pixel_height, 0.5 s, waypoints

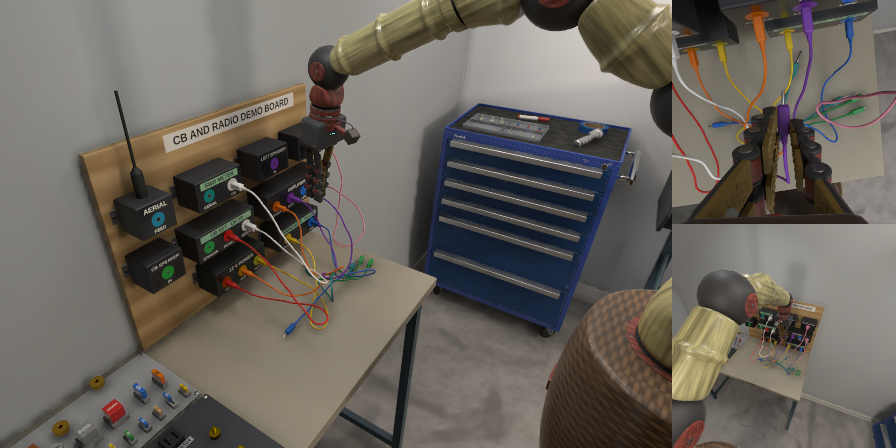R -39 456 904, -9 99 7, 66 1 75, 10. Camera 743, 0 52 86, 100 -1 0

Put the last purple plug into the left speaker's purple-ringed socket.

R289161341502485501490
